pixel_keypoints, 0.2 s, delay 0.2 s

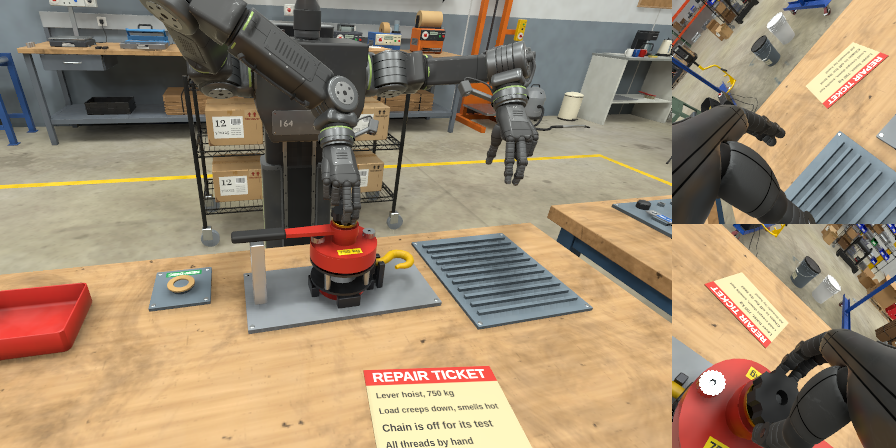R 18 -23 710, -5 87 49, 19 49 -85, 46, tips 13 10 105, 20 68 105, 4 68 105, -8 34 51, -18 33 46. L 314 -105 744, -4 87 49, -7 -49 87, 81, tips 13 11 103, 20 -89 104, 5 -90 105, -9 -33 56, -18 -33 50. Base. Camera 508, 4 -87 -49

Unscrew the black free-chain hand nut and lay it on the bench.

R512384500496474475521484525t500521497i499489499m500488498r500500497l500500499 L679321500651403500674432500t500500500i500500500r500500500l500500500 B500500500
